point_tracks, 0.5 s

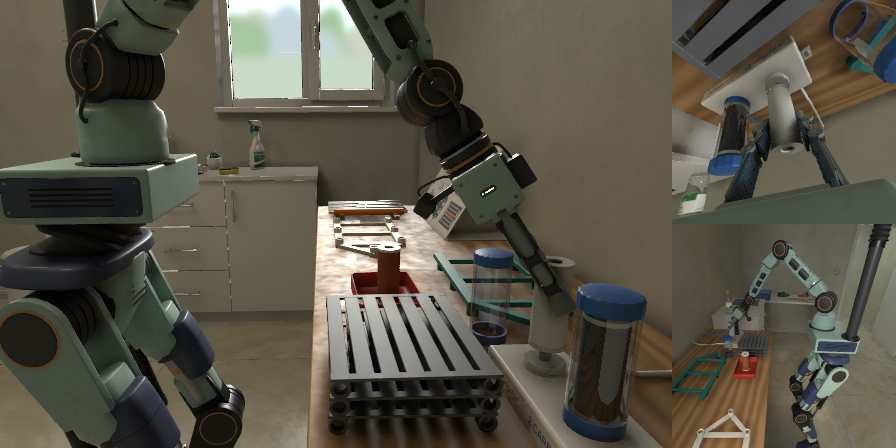R 265 79 563, 55 83 4, 26 -22 94, 41. Base. Camera 354, -1 -97 -23
0: (499.4, 206.1, 0.558)
1: (557.3, 297.5, 0.535)
2: (548.1, 279.9, 0.592)
base: (0.000, 0.000, 0.000)

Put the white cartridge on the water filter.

0: (498.7, 215.0, 0.561)
1: (555.4, 304.6, 0.543)
2: (547.9, 289.3, 0.590)
